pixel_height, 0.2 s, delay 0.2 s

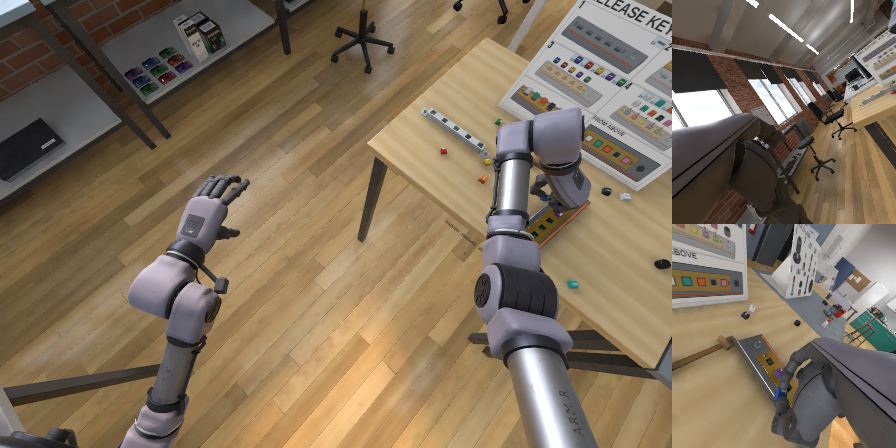R 496 622 304, 0 100 0, 87 0 -49, 4, tips 15 31 108, 22 55 110, 5 45 63, -12 43 55, -28 40 51. L -212 575 260, 22 77 59, -20 63 -75, 96, tips 15 12 123, 26 -105 124, 5 -106 125, -16 -106 122, -40 -102 103. Base. Camera 682, 0 93 36, 100 0 0

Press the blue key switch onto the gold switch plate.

R544198061500500500496t502509497i499490494m500500500r500500500l500500500 L237207108500500500500i500500500m500500500 B566608382
